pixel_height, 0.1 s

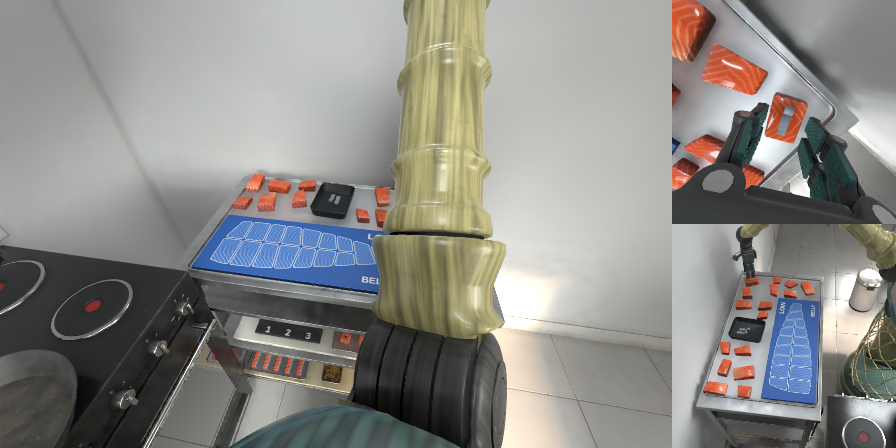R 358 536 808, -1 100 1, 97 0 26, 50. Base. Head -59 40. Camera 625, -1 66 75, 100 1 0

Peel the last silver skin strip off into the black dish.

R439183086 B500500500
